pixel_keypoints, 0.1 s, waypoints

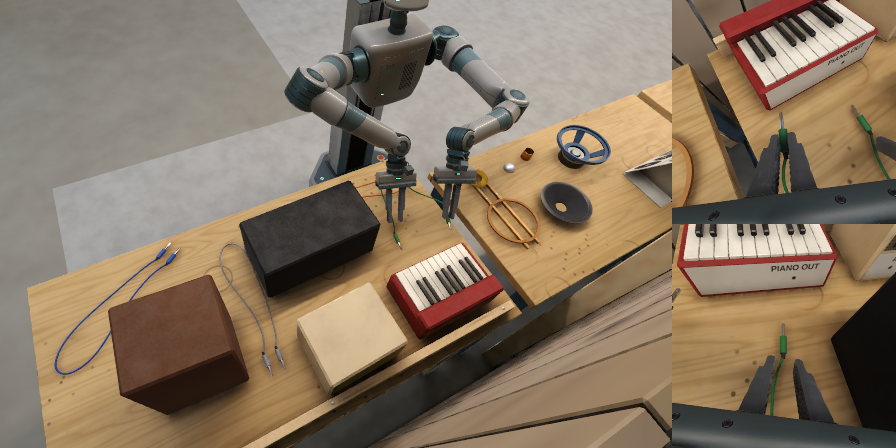R 205 -20 1351, 4 91 41, -98 11 -15, 29. L 385 -31 1327, -3 92 40, -99 1 -10, 12. Base. Camera 1168, 8 -54 -84

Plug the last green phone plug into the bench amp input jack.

R559461499566507500553511499 L616435501608485501613485500 B500500500
